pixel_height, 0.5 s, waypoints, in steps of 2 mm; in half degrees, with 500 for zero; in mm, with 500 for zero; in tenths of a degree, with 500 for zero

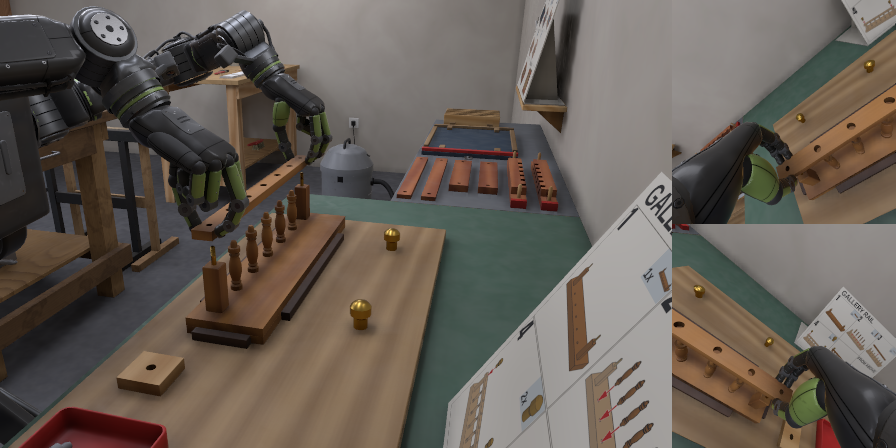R -147 228 605, 1 100 0, 97 -1 -26, 20, tips 15 29 124, 24 64 125, 6 65 125, -10 43 56, -22 42 51. L -60 227 932, 1 100 0, -97 1 26, 21, tips 15 -28 124, 23 -63 125, 7 -64 125, -10 -42 56, -22 -42 51. Base. Camera 1243, 0 36 93, 100 0 0

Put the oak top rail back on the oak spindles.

R209224506500500501485t502522492i498487496m500490496r500500500l501499501 L300156506500500501485t502478493i499511497m499508497r500500500l501501501 B500500500
